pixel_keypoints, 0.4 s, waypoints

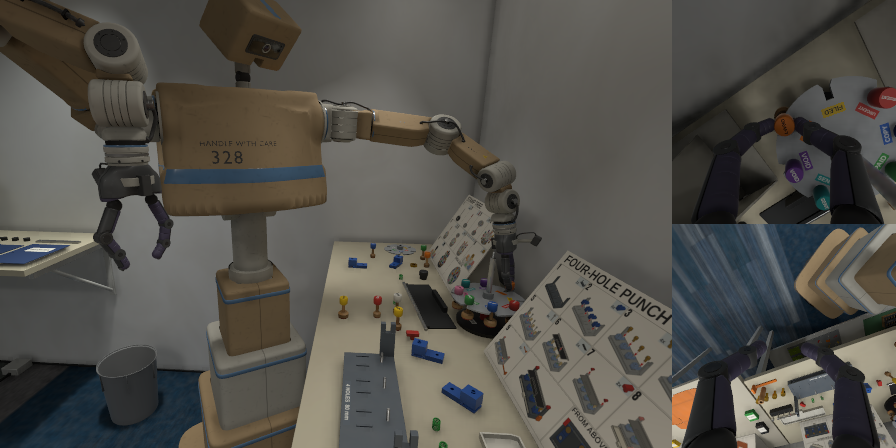R -320 51 577, -1 97 25, 48 -21 85, 40, tips 0 -29 146, 0 28 147. L 492 168 996, 16 98 14, -56 20 -81, 18, tips 0 18 145, 0 -17 146. Base. Camera 1291, 1 -97 -26

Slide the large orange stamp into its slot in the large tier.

R296436500285554496323536503i500500500 L664530492666593498668589486t500489495i500518493 B500500500
